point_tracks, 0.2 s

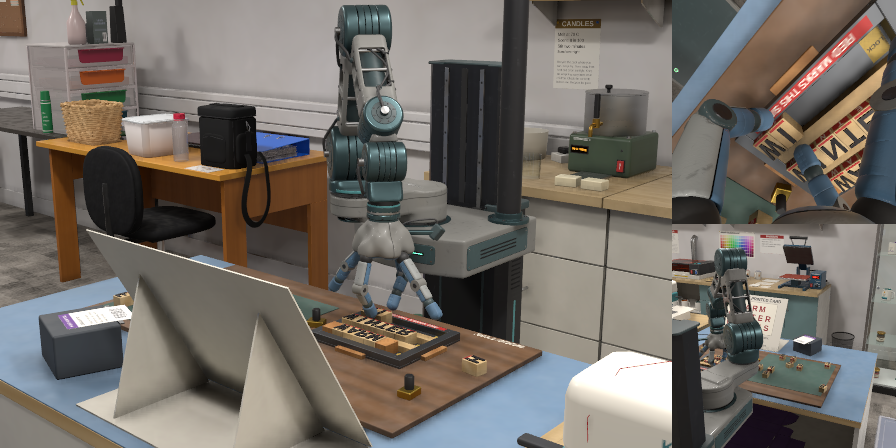R 84 146 1630, 0 98 22, -68 16 -71, 37, tips 0 -28 158, 120 0 142, 0 28 158, -119 0 142. Base. Camera 585, -1 -97 -24
0: (382.1, 239.2, 1.604)
1: (391.4, 300.2, 1.650)
2: (371.0, 307.2, 1.610)
3: (0.000, -0.028, 0.158)
4: (0.120, 0.000, 0.142)
5: (0.000, 0.028, 0.158)
6: (-0.119, 0.000, 0.142)
base: (0.000, 0.000, 0.000)

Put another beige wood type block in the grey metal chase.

0: (379.5, 231.3, 1.603)
1: (388.8, 292.8, 1.648)
2: (368.3, 299.2, 1.611)
3: (0.000, -0.026, 0.158)
4: (0.122, 0.000, 0.140)
5: (0.000, 0.027, 0.158)
6: (-0.122, 0.000, 0.140)
